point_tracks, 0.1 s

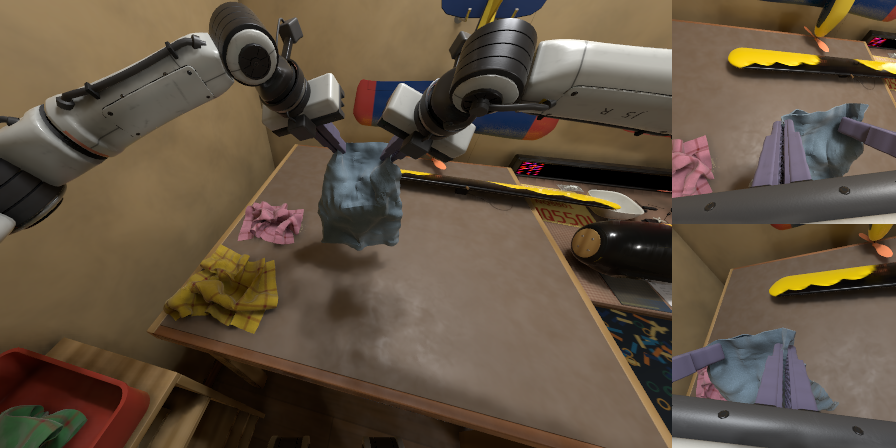R 112 -145 475, -15 2 99, 90 42 13, 4. L 6 -167 487, 43 14 89, 90 -6 -42, 3. Base. Head 0 45. Camera 1300, 0 -71 -71
0: (416.7, 130.6, 0.356)
1: (382.7, 151.9, 0.473)
2: (392.6, 157.2, 0.477)
10: (308.3, 114.8, 0.379)
11: (342.5, 145.1, 0.482)
12: (333.1, 147.3, 0.491)
base: (0.000, 0.000, 0.000)
head: (0.002, 0.786)

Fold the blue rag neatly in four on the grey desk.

0: (411.6, 135.8, 0.386)
1: (382.0, 152.8, 0.504)
2: (392.0, 158.0, 0.507)
10: (314.2, 122.1, 0.410)
11: (344.2, 146.9, 0.514)
12: (336.3, 148.7, 0.522)
head: (0.005, 0.785)
